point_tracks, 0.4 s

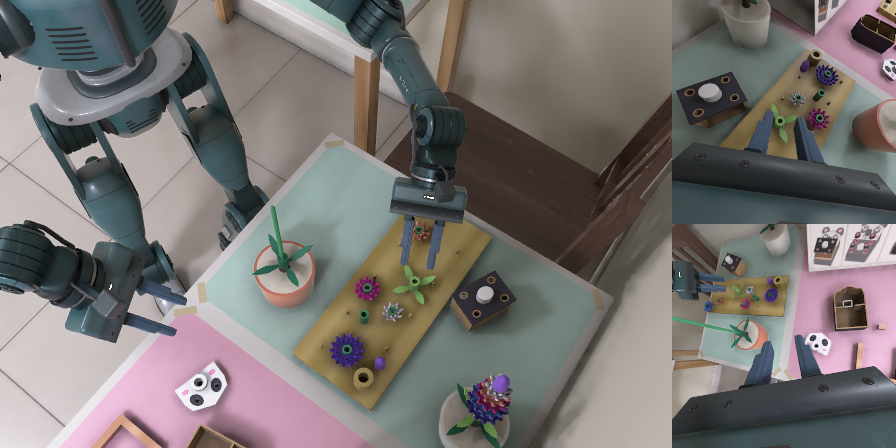R -215 117 872, 62 38 68, -27 93 -27, 30. L 130 54 1061, -12 95 30, -98 -16 10, 30. Camera 1041, -2 -48 -88
0: (88.1, 283.9, 0.790)
1: (175.6, 294.6, 0.879)
2: (162.6, 332.0, 0.865)
10: (429.8, 184.0, 1.025)
11: (401.4, 254.7, 1.064)
12: (433.0, 260.0, 1.058)

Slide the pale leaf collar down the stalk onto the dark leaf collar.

0: (88.0, 283.8, 0.790)
1: (175.5, 294.6, 0.879)
2: (162.5, 331.9, 0.865)
10: (429.9, 187.4, 1.030)
11: (401.9, 257.8, 1.069)
12: (433.4, 263.0, 1.063)
